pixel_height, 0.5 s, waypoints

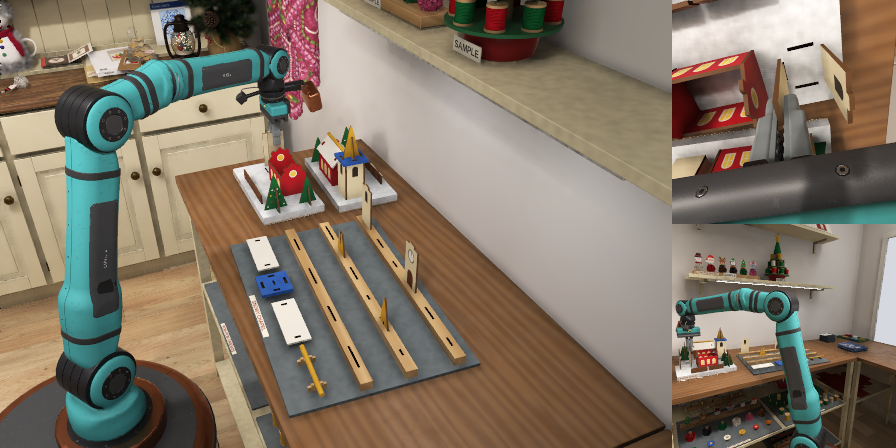R -184 765 1629, 0 100 -1, -39 1 92, 3. Base. Camera 893, -1 54 84, 100 2 0

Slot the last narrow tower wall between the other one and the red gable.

R276144114501500500497 B500500500
